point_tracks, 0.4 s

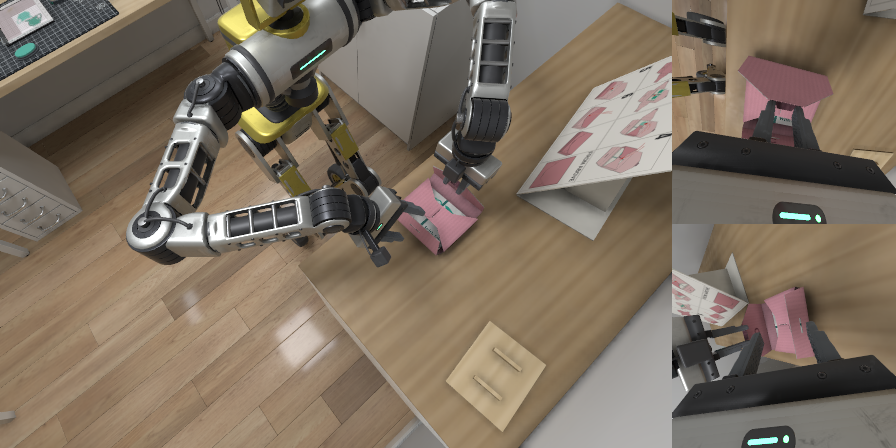R 145 0 668, 74 10 66, -50 74 45, 60. L 255 -87 708, 11 36 93, 67 67 -33, 24. Base. Camera 759, -8 -38 -92
0: (366.3, 216.1, 0.589)
1: (418.7, 207.9, 0.650)
2: (394.9, 237.2, 0.686)
10: (468.8, 151.3, 0.596)
11: (462.0, 189.0, 0.700)
12: (445.7, 176.1, 0.715)
base: (0.000, 0.000, 0.000)

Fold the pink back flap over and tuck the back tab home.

0: (369.5, 218.4, 0.590)
1: (419.5, 212.6, 0.655)
2: (396.4, 240.3, 0.687)
10: (469.2, 150.5, 0.593)
11: (464.9, 190.7, 0.694)
12: (443.4, 173.6, 0.714)
